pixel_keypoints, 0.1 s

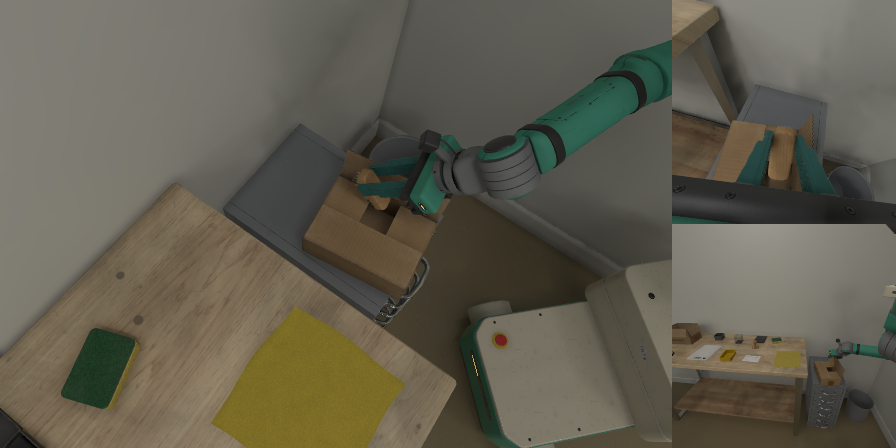R 66 -81 881, -64 -1 77, 46 -81 38, 35. Camera 1572, 8 -39 -92

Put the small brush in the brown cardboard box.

R586434515533446520538434505
